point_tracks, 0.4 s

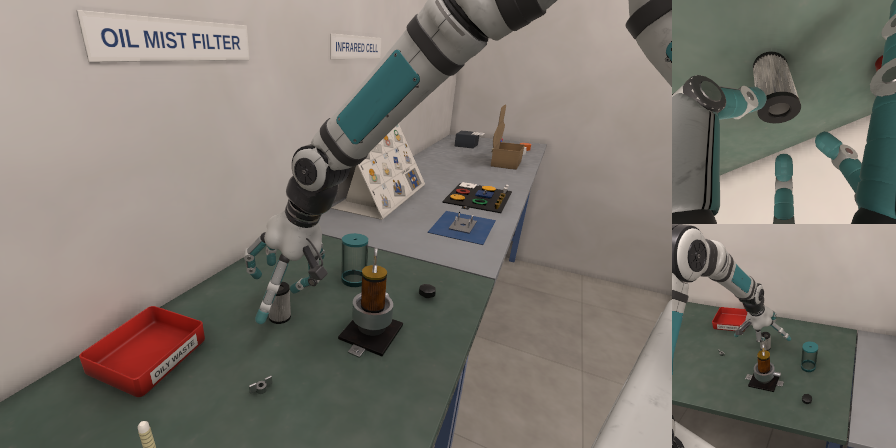R -109 97 728, -34 74 58, -83 -53 18, 61, tips 0 -38 146, 107 -35 135, 23 31 146, -23 32 146, -104 -34 136. Base. Camera 483, 1 -91 -40
0: (295.6, 228.2, 0.658)
1: (295.1, 286.2, 0.720)
2: (260.6, 262.6, 0.735)
3: (0.000, -0.038, 0.146)
4: (0.107, -0.035, 0.135)
5: (0.023, 0.031, 0.146)
6: (-0.023, 0.032, 0.146)
7: (-0.104, -0.034, 0.136)
base: (0.000, 0.000, 0.000)

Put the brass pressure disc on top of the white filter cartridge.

0: (311.3, 188.4, 0.622)
1: (314.5, 245.6, 0.703)
2: (270.2, 238.6, 0.679)
4: (0.113, -0.037, 0.130)
5: (0.023, 0.032, 0.147)
7: (-0.112, -0.037, 0.130)
